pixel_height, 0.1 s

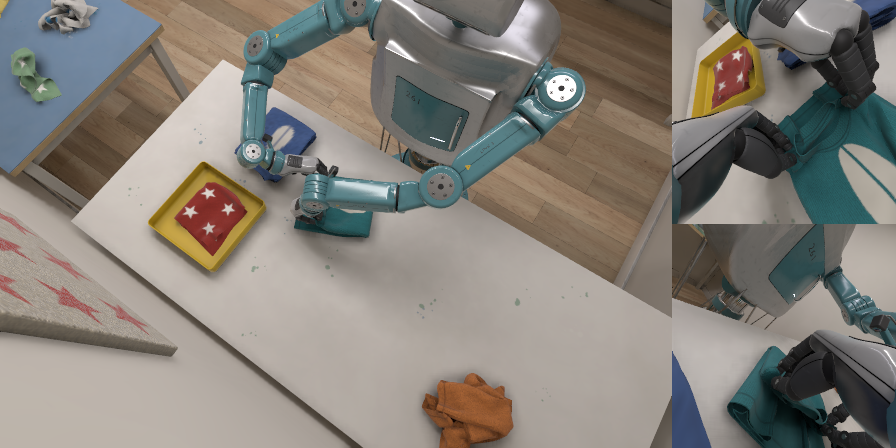R -96 1148 564, 43 90 -9, 90 -43 -8, 0, tips 17 42 123, 21 57 126, 4 55 125. L -107 1148 442, 37 93 -7, 91 -37 -19, 0, tips 16 -41 123, 21 -55 125, 4 -56 124. Base. Camera 1196, -4 94 35, 100 5 0

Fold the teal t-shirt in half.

R318178045t500514494i500487495m501495498 L314217044500500500500t501486494i499511495m500503499
